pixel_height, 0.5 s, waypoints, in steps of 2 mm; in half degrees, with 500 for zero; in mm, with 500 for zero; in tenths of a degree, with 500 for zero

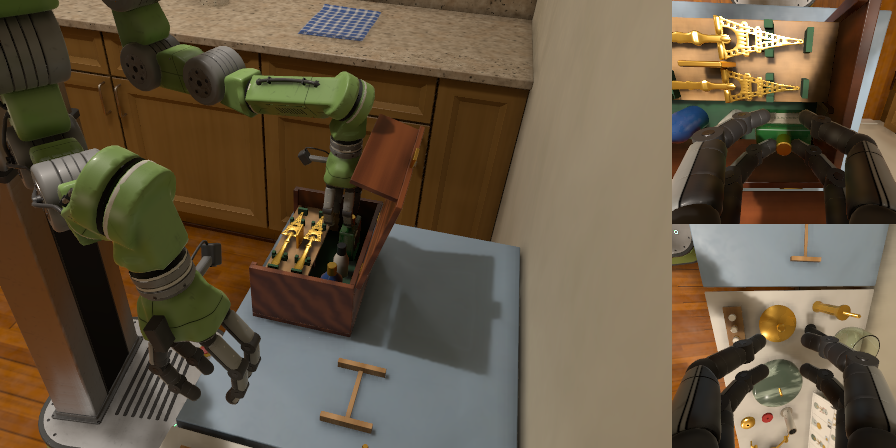R -118 541 408, 25 97 -6, 94 -26 -24, 35, tips 18 -25 147, 18 25 147, -18 25 147, -18 -25 147. L 37 671 908, 0 100 1, 26 -1 97, 28, tips 18 22 147, 18 -22 146, -18 -14 148, -18 15 149. Base. Camera 1570, 2 61 79, 100 -3 0

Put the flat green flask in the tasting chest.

R217378514500500500499t500500500i500500500m500500500r500500500 L342215448500500500500t500500500i500500500m500510496r500490496 B500500500
